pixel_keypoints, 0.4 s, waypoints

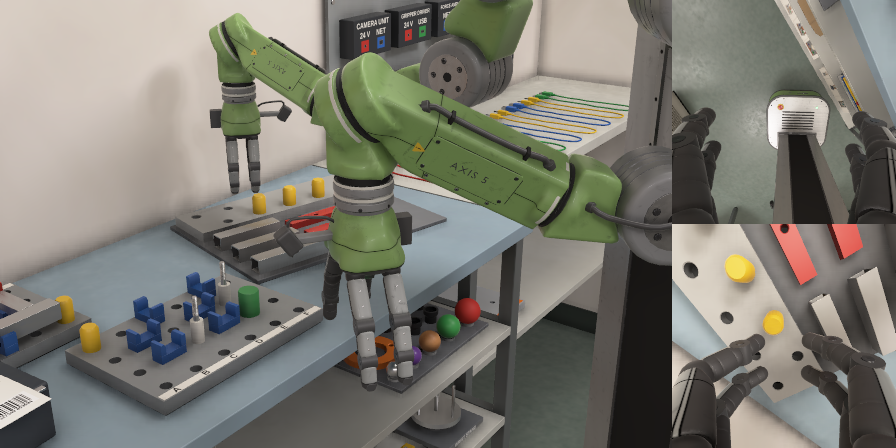R -167 -78 1563, 2 93 37, 16 36 -92, 35, tips 18 -25 147, 18 25 147, -18 25 146, -18 -25 146. L 30 119 905, 2 93 38, -26 -36 90, 126, tips 18 74 147, 18 -74 147, -18 -74 147, -18 74 147. Base. Camera 606, -2 -93 -38

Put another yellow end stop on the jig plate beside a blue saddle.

R408348512411435513413451511t500499500i500501500m500500500r500500500 L527511500 B500500500
